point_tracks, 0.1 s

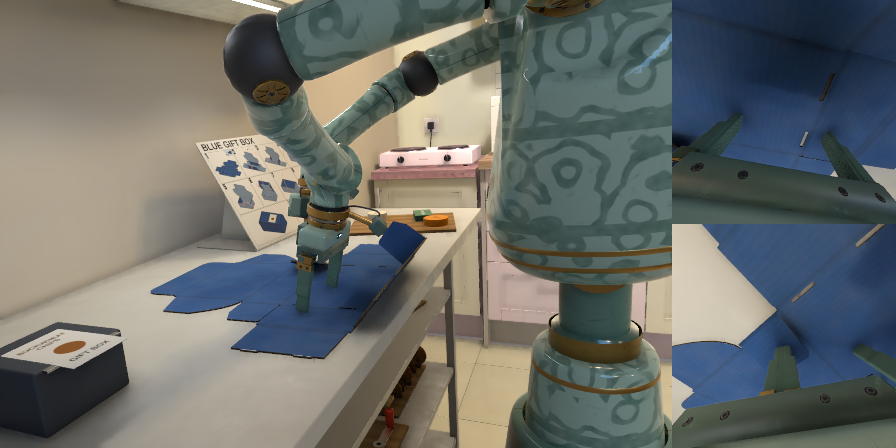R -52 62 1060, -7 100 5, 65 8 -76, 0. L -30 115 894, -12 95 29, -39 23 -89, 110. Base. Camera 1173, -8 -97 -21
0: (313.4, 194.2, 1.055)
1: (306.2, 253.1, 1.068)
2: (312.3, 254.3, 1.053)
10: (325.7, 223.5, 0.859)
11: (300.3, 304.3, 0.836)
12: (332.2, 278.2, 0.952)
base: (0.000, 0.000, 0.000)

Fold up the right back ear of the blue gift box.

0: (312.6, 202.3, 1.049)
1: (306.0, 261.0, 1.067)
2: (310.9, 262.7, 1.050)
10: (325.9, 232.2, 0.860)
11: (300.7, 313.3, 0.837)
12: (333.7, 286.0, 0.953)
